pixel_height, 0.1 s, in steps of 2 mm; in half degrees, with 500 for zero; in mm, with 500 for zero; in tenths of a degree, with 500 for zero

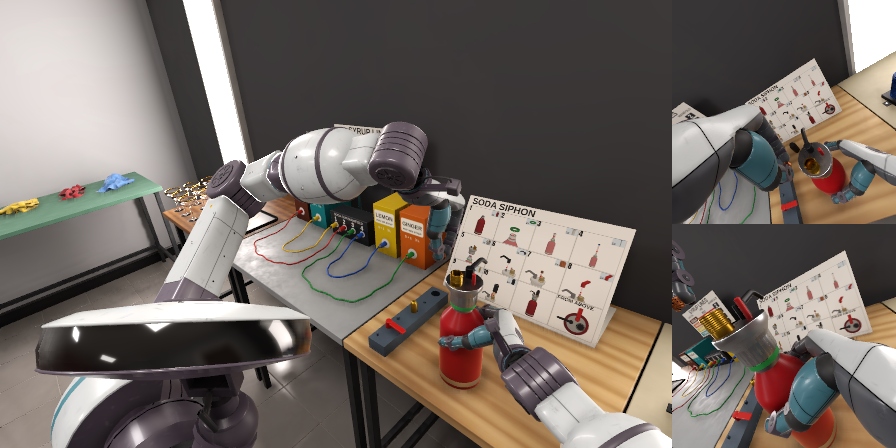R 214 588 626, -57 50 65, 75 0 66, 85, tips 22 5 153, 30 110 154, 6 111 155. L 176 390 647, -1 100 -1, -68 -1 -73, 0, tips 21 -43 153, 24 -70 155, 9 -55 83. Base. Camera 1577, -5 43 90, 99 11 0

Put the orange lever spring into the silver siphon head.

R460328495500500500485t501531498i499480499m500488500 L466248598500501499500t502494498i501506498m500500500 B500500500
